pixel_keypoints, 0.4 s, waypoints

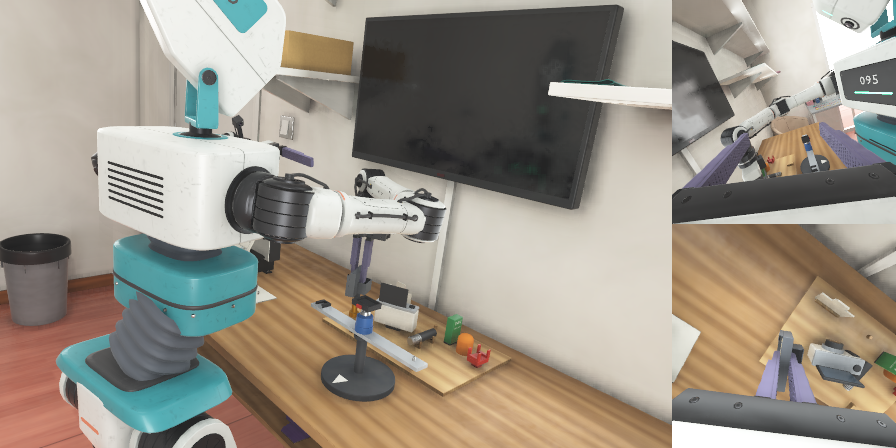R 59 140 1336, -12 96 25, 91 21 -35, 15. L -120 -140 1251, 68 32 -66, -73 30 -61, 128. Base. Camera 600, 9 -96 -26

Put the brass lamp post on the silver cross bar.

R527513499520574503522579498 L423398500427425500474405500 B500500500
